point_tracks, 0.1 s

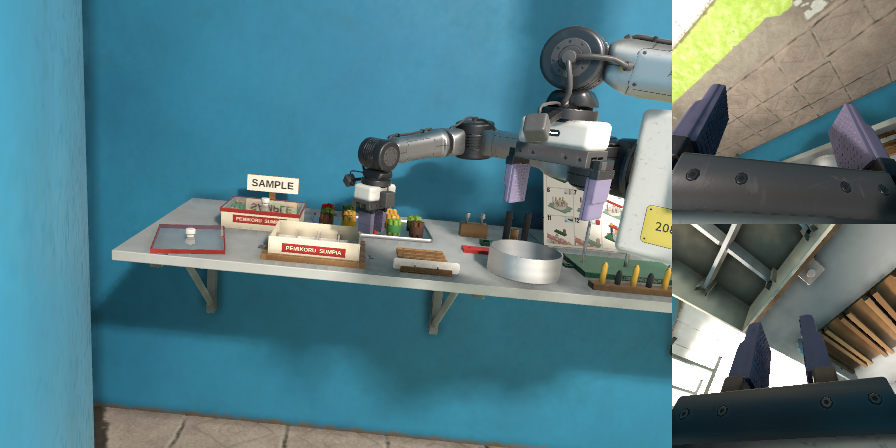R 84 7 1305, -9 96 25, 68 -12 72, 30. L 276 -30 703, -8 97 24, -64 -24 73, 94. Base. Camera 407, 8 -97 -24
0: (375.5, 176.1, 1.275)
1: (363.4, 227.2, 1.287)
2: (376.8, 224.5, 1.323)
10: (567.8, 104.4, 0.674)
11: (511.3, 191.1, 0.744)
12: (594.1, 209.7, 0.661)
base: (0.000, 0.000, 0.000)

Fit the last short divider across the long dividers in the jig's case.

0: (390.3, 178.6, 1.265)
1: (379.8, 230.5, 1.275)
2: (389.9, 226.9, 1.315)
10: (567.8, 104.4, 0.674)
11: (511.3, 191.1, 0.745)
12: (594.1, 209.7, 0.662)
